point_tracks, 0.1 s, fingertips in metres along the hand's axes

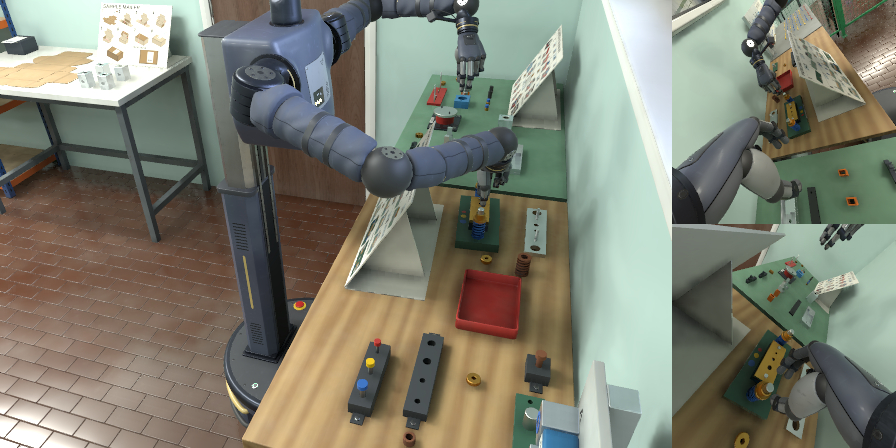R 366 -70 1362, 3 82 57, 24 -56 80, 31, tips 15 24 125, 24 70 125, 6 70 125, -10 40 66, -21 39 60. L 371 -416 1611, 4 83 56, -1 -56 83, 57, tips 15 -11 124, 24 -82 125, 6 -83 126, -10 -40 66, -21 -40 59. Base. Camera 1672, -4 -83 -56
0: (488.5, 151.6, 1.294)
1: (482.2, 200.3, 1.342)
2: (482.8, 189.8, 1.382)
3 thumb: (0.015, 0.024, 0.125)
4 index: (0.024, 0.070, 0.125)
5 middle: (0.006, 0.070, 0.125)
6 ring: (-0.010, 0.040, 0.066)
7 little: (-0.021, 0.039, 0.060)
10: (465.4, 40.2, 1.544)
11: (458.8, 77.1, 1.643)
12: (464.1, 86.2, 1.579)
13 thumb: (0.015, -0.011, 0.124)
14 index: (0.024, -0.082, 0.125)
15 middle: (0.006, -0.083, 0.126)
16 ring: (-0.010, -0.040, 0.066)
17 little: (-0.021, -0.040, 0.059)
base: (0.000, 0.000, 0.000)

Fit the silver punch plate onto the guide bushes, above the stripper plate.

0: (488.4, 151.7, 1.294)
1: (482.1, 200.4, 1.342)
2: (482.7, 189.8, 1.382)
3 thumb: (0.015, 0.025, 0.125)
6 ring: (-0.010, 0.040, 0.065)
10: (465.3, 40.2, 1.544)
11: (458.8, 77.1, 1.643)
12: (464.1, 86.2, 1.579)
16 ring: (-0.010, -0.040, 0.065)
base: (0.000, 0.000, 0.012)
